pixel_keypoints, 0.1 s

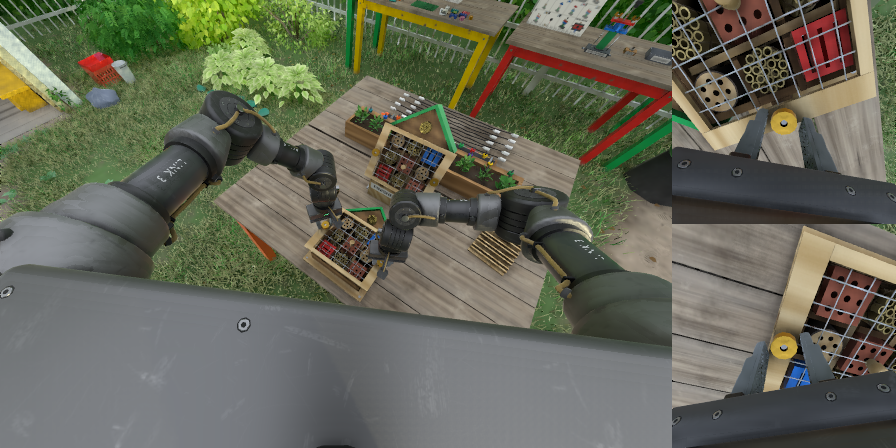R 155 129 761, 0 48 88, -99 -11 6, 38. L -39 0 830, -1 48 88, -95 28 -16, 38. Base. Camera 847, 0 -48 -88

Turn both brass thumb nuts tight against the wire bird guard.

R551535500553553505536556496 L487472502481506496496492507 B500500500
